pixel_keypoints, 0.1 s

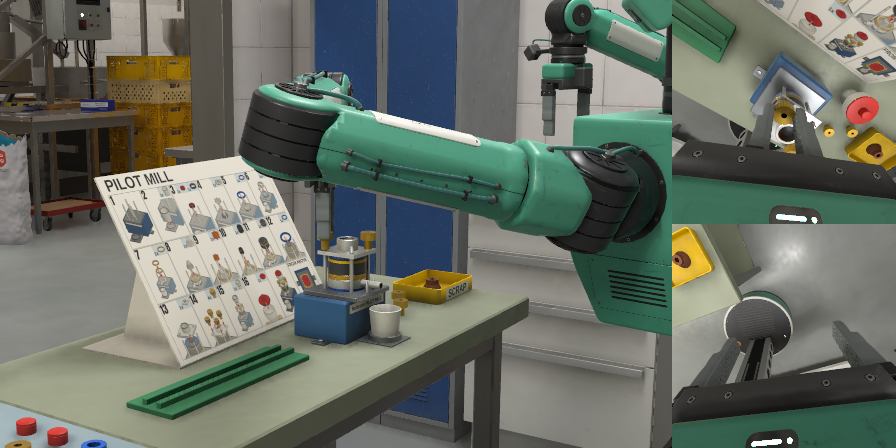R 439 -184 1856, 1 99 17, 69 -13 71, 110. L -16 8 1526, 1 99 17, 14 -17 98, 23. Camera 440, 0 -99 -17

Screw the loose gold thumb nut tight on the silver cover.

R729260500 L488393500493505492485507509
